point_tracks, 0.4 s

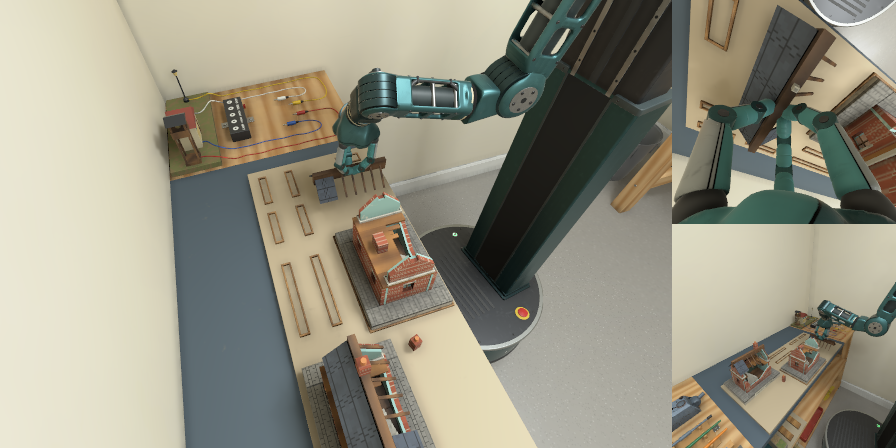R 37 -129 851, -5 62 78, 32 75 -58, 6, tips 0 -21 152, 4 2 151, -8 4 147. Base. Camera 705, -4 -60 -80
0: (355.8, 124.3, 0.757)
1: (348.9, 163.7, 0.859)
2: (352.8, 171.3, 0.843)
3: (0.000, -0.021, 0.152)
4: (0.004, 0.002, 0.151)
5: (-0.008, 0.004, 0.147)
base: (0.000, 0.000, 0.000)

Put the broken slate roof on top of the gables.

0: (365.8, 105.6, 0.703)
1: (352.8, 151.4, 0.800)
2: (357.6, 157.1, 0.790)
3: (0.000, -0.009, 0.147)
4: (-0.009, -0.004, 0.143)
5: (-0.002, 0.002, 0.144)
